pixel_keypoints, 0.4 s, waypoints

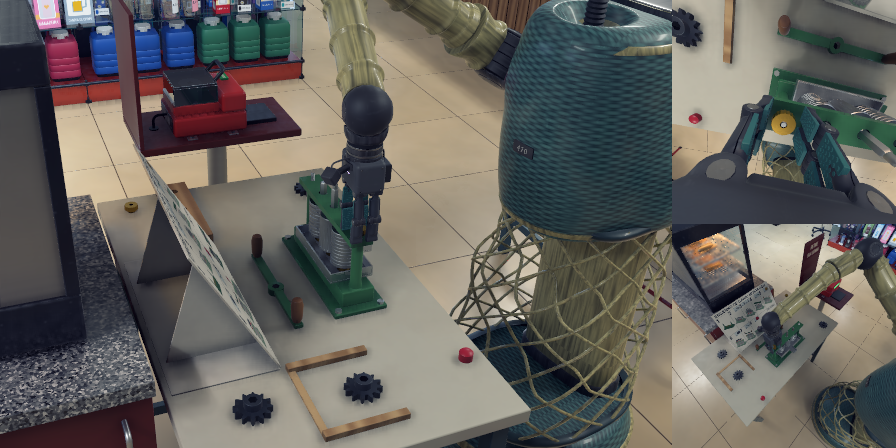R 42 4 1538, -5 85 52, -33 -51 80, 38. Base. Camera 969, 4 -86 -51

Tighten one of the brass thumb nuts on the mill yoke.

R526416500537507510506497490
